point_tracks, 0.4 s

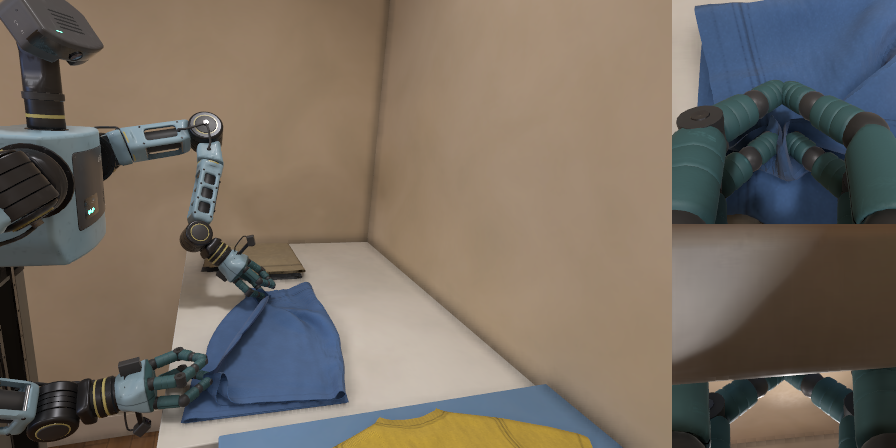R -231 253 703, 92 -17 34, -38 -26 89, 0, tips 19 -11 128, 19 5 127, -19 5 126, -19 -5 126. L -184 169 1055, 74 63 26, 11 27 -96, 0, tips 19 4 130, 19 -5 132, -19 -9 129, -19 7 129. Base. Camera 492, 7 -96 -26
0: (126.1, 389.9, 0.662)
1: (202.5, 372.0, 0.694)
2: (201.6, 365.3, 0.712)
3: (0.019, -0.011, 0.128)
4: (0.019, 0.005, 0.127)
5: (-0.019, 0.005, 0.126)
6: (-0.019, -0.005, 0.126)
10: (227.8, 260.1, 1.024)
11: (264.5, 289.4, 1.046)
12: (265.0, 286.2, 1.065)
13: (0.019, 0.004, 0.130)
14: (0.019, -0.005, 0.132)
15: (-0.019, -0.009, 0.129)
16: (-0.019, 0.007, 0.129)
base: (0.000, 0.000, 0.000)

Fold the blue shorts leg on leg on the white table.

0: (123.3, 391.7, 0.656)
1: (200.5, 373.6, 0.689)
2: (199.6, 366.8, 0.706)
3: (0.019, -0.013, 0.129)
4: (0.019, 0.011, 0.129)
5: (-0.019, 0.011, 0.129)
6: (-0.019, -0.010, 0.129)
10: (227.7, 259.1, 1.028)
11: (263.8, 290.0, 1.042)
12: (264.6, 284.4, 1.076)
13: (0.019, 0.017, 0.131)
14: (0.019, -0.017, 0.131)
15: (-0.019, -0.019, 0.131)
16: (-0.019, 0.020, 0.131)
